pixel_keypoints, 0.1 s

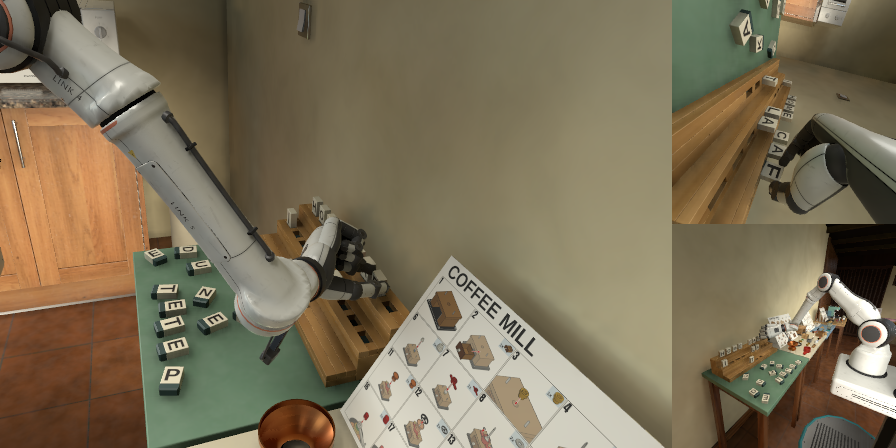R 64 93 890, 80 22 56, -38 -54 75, 16, tips 21 40 177, 22 90 179, 10 64 89, -14 60 80, -31 60 72. Base. Camera 620, 8 -89 -46

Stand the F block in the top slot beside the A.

R479561495539589493530568498t500497500i499503500m500500500r499500500l501500500 B500500500
